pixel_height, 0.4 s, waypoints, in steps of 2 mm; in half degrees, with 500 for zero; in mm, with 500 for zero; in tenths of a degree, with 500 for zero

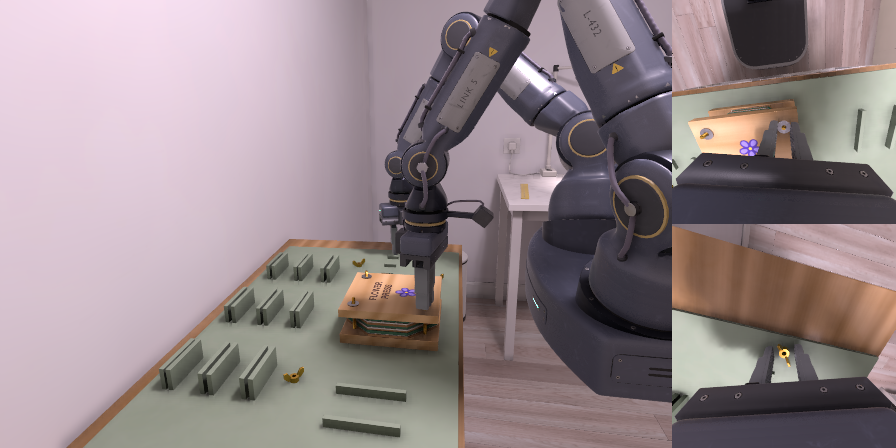R 153 411 1152, 0 100 0, 100 0 9, 29. L 129 339 708, 0 100 0, -44 0 -90, 18. Base. Camera 1252, -1 28 96, 100 5 0

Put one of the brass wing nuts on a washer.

R402248420500500500471 L424301453500500500514 B500500500
